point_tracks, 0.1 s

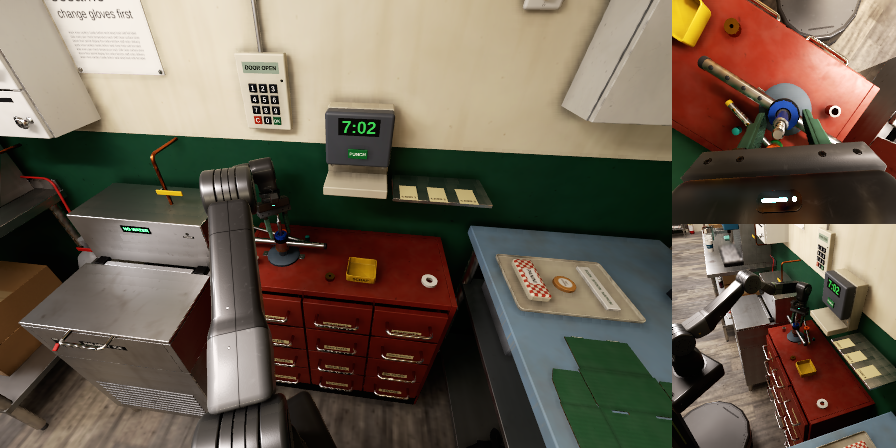R -200 29 1011, 17 92 35, -87 31 -39, 52. Base. Camera 756, 0 -79 -62
0: (270.3, 199.1, 0.969)
1: (288.2, 227.9, 1.025)
2: (269.0, 234.4, 0.998)
base: (0.000, 0.000, 0.000)

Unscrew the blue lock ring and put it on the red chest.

0: (277.2, 198.1, 0.974)
1: (289.8, 230.8, 1.013)
2: (269.4, 231.2, 1.011)
